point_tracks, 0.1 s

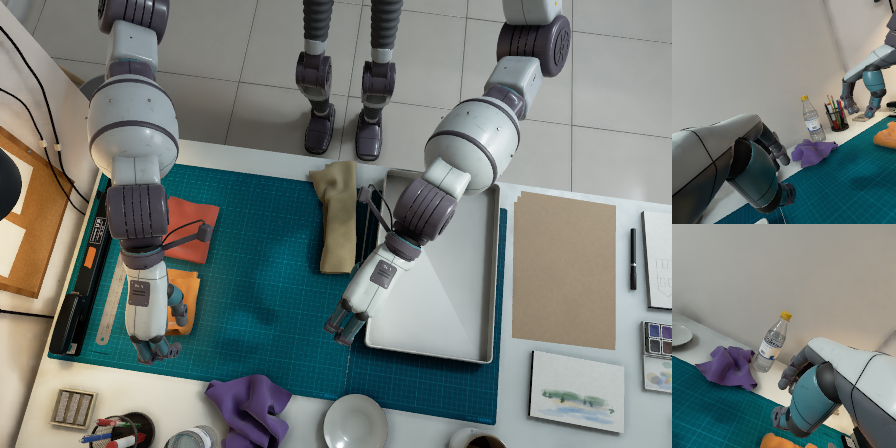R -289 196 895, 8 52 85, -19 85 -49, 30, tips 22 33 153, 30 83 154, 6 85 154. L 6 167 906, -40 57 72, 30 -66 69, 30, tips 21 -32 153, 30 -83 155, 6 -83 155. Base. Camera 1038, 1 -29 -96
0: (147.9, 306.9, 0.792)
1: (179.2, 318.7, 0.907)
2: (169.5, 345.1, 0.883)
3: (0.022, 0.033, 0.153)
4: (0.030, 0.083, 0.154)
5: (0.006, 0.085, 0.154)
10: (367.8, 283.1, 0.820)
11: (342.4, 304.2, 0.923)
12: (334.1, 325.8, 0.889)
13: (0.021, -0.032, 0.153)
14: (0.030, -0.083, 0.155)
15: (0.006, -0.083, 0.155)
base: (0.000, 0.000, 0.000)

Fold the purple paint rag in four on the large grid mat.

0: (158.4, 320.4, 0.786)
1: (188.0, 327.1, 0.903)
2: (180.7, 355.3, 0.879)
3: (0.022, 0.031, 0.153)
4: (0.030, 0.083, 0.155)
5: (0.006, 0.085, 0.155)
10: (367.9, 282.9, 0.819)
11: (342.4, 304.1, 0.923)
12: (334.2, 325.7, 0.888)
13: (0.021, -0.033, 0.153)
14: (0.030, -0.082, 0.155)
